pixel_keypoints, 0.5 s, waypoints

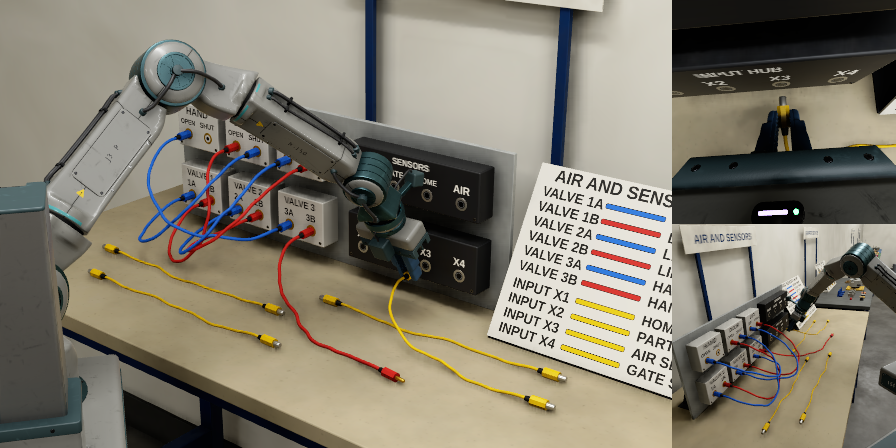R 126 80 1913, 34 67 66, 77 21 -61, 14. Base. Camera 847, -1 -93 -36

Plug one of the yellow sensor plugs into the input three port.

R560491510576558507585562512 B500500500
